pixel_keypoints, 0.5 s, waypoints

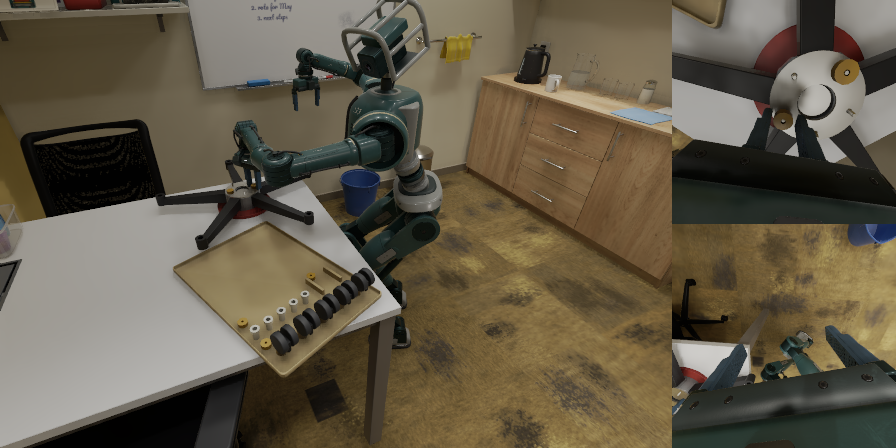R -134 -543 1704, 0 83 56, 76 -37 54, 110. L -303 -146 1378, 1 83 56, -85 -28 44, 33. Base. Camera 733, -1 -83 -56

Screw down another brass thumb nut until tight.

R469281500 L413395500413438496422441503 B500500500
